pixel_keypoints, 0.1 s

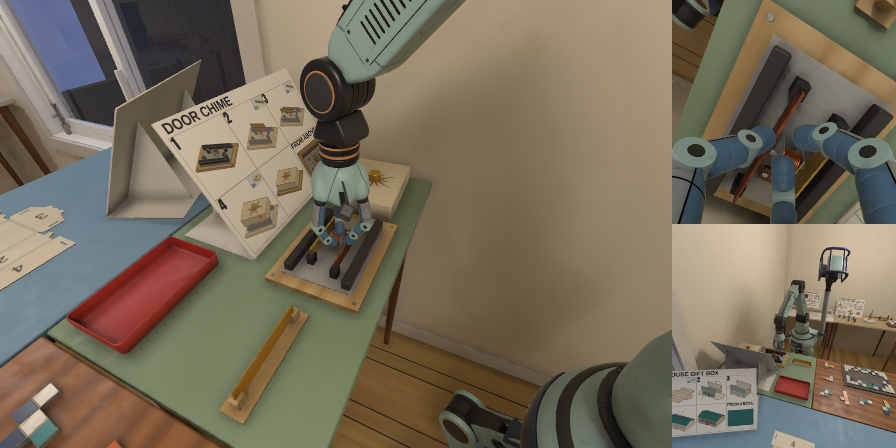R 9 19 550, 2 78 62, -91 -24 34, 16, tips 0 -16 147, 14 8 147, -14 8 146. Base. Camera 1255, -2 -77 -63

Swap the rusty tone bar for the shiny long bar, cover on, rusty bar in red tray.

R503439520514529516494520519t500500499i501500499m500500500 B500500500
